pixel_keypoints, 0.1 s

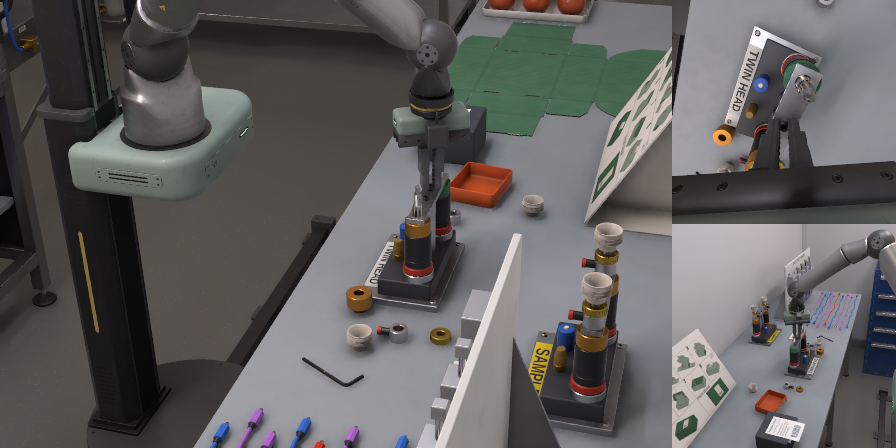R 149 -69 1762, 4 87 50, 98 -12 13, 8. Base. Camera 999, -4 -86 -50

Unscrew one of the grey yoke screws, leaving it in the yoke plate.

R593330500587436499599432501 B500500500
